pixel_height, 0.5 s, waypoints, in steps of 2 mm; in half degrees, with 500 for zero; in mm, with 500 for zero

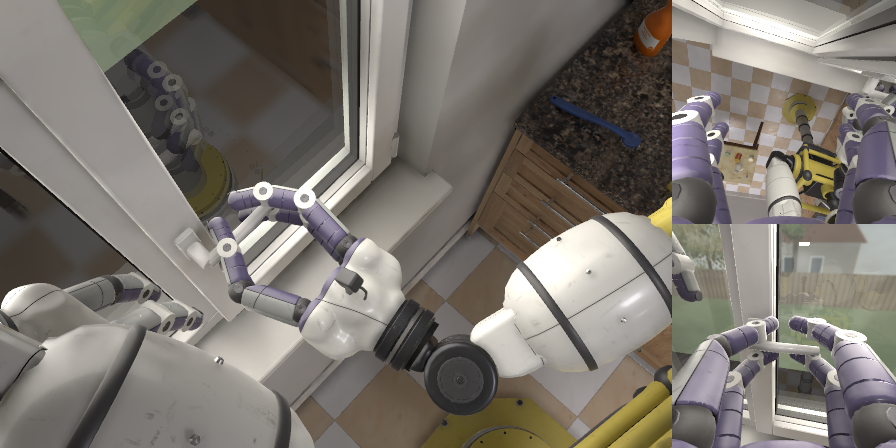R -152 728 287, -82 -1 57, 57 -5 82, 15, tips 29 -20 234, 29 21 235, -29 21 235, -29 -21 234. L -268 647 61, 0 100 0, 51 0 86, 202, tips 29 117 235, 29 -117 234, -29 -117 234, -29 117 234. Camera 2254, -3 93 37, 100 3 0

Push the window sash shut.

R233217768505502495499t500499500i500500500m500504500r500500500 L102398804500500500500
